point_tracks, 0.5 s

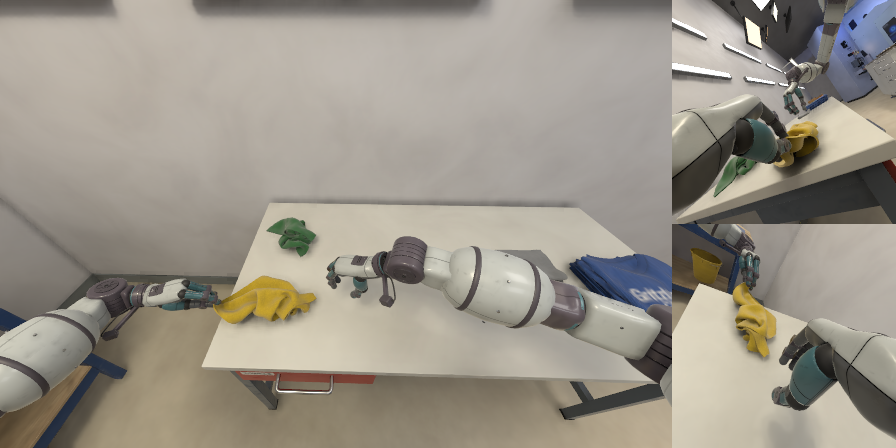R 27 195 685, -12 69 71, -85 -44 29, 44, tips 21 26 153, 30 90 155, 6 90 155. L -386 245 694, 69 43 58, -70 61 37, 0, tips 29 -68 148, 31 -85 153, 7 -56 152. Base. Head 0 42. Camera 1505, 0 -74 -67
0: (350.4, 264.9, 0.600)
1: (352.8, 292.4, 0.676)
2: (334.8, 281.4, 0.695)
3: (0.021, 0.026, 0.153)
4: (0.030, 0.090, 0.155)
5: (0.006, 0.090, 0.155)
10: (166.7, 292.1, 0.625)
11: (208.7, 303.6, 0.698)
12: (211.9, 300.5, 0.690)
13: (0.029, -0.068, 0.148)
14: (0.031, -0.085, 0.153)
15: (0.007, -0.056, 0.152)
base: (0.000, 0.000, 0.000)
head: (0.001, 0.731)

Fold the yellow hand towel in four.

0: (351.4, 263.9, 0.601)
1: (353.3, 291.8, 0.677)
2: (335.5, 280.6, 0.695)
5: (0.006, 0.089, 0.155)
10: (166.0, 291.0, 0.621)
11: (208.4, 302.5, 0.694)
12: (211.5, 299.4, 0.687)
13: (0.026, -0.088, 0.137)
14: (0.030, -0.070, 0.149)
15: (0.007, -0.049, 0.148)
